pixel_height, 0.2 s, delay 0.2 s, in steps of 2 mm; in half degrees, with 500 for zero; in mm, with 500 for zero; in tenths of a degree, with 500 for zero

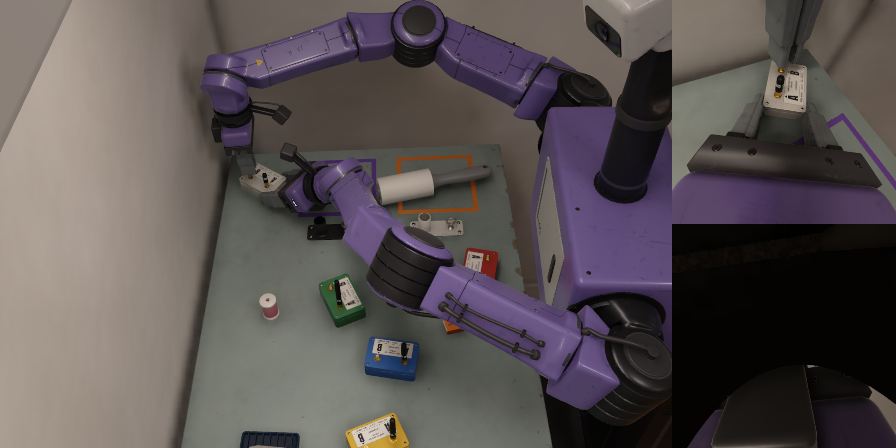R -249 954 973, 0 100 0, -4 0 100, 8. L -194 993 945, -67 54 51, 61 0 79, 54. Base. Camera 1815, -6 76 65, 100 8 0

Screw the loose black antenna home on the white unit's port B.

R247165431500430500515 L278188411500500500490 B500500500
